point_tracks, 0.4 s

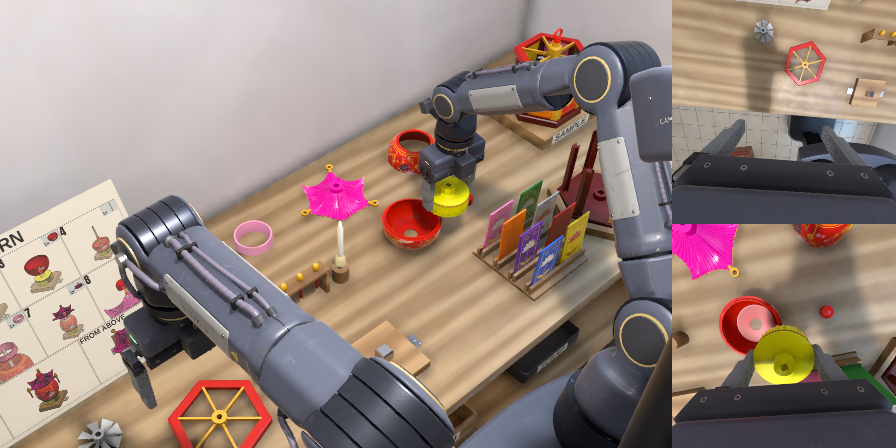R 203 -54 1520, 1 69 73, 84 -39 36, 77. L -169 169 976, 1 69 72, 77 -47 44, 110. Base. Camera 1160, -1 -69 -72
0: (452.4, 143.6, 1.433)
1: (425.0, 203.5, 1.502)
2: (467.0, 183.3, 1.538)
10: (176.3, 303.1, 0.889)
11: (236.7, 337.8, 1.004)
12: (143.4, 398.2, 0.947)
base: (0.000, 0.000, 0.000)

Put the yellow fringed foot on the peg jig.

0: (422.4, 179.3, 1.374)
1: (397.1, 237.7, 1.447)
2: (438.4, 220.1, 1.475)
10: (176.4, 303.4, 0.889)
11: (236.6, 337.9, 1.004)
12: (143.3, 398.2, 0.947)
